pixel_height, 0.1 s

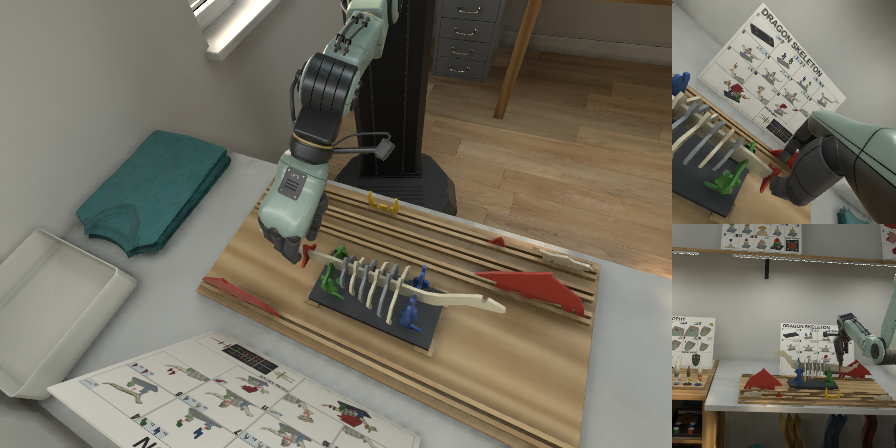R -129 507 287, -15 99 1, -50 -7 -87, 14, tips 20 32 149, 20 80 150, 8 50 86, -14 49 79. Base. Camera 656, -12 84 53, 99 14 0

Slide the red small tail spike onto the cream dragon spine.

R307235172500497500501t500500500i500500501m500501502r500500501 B500500500
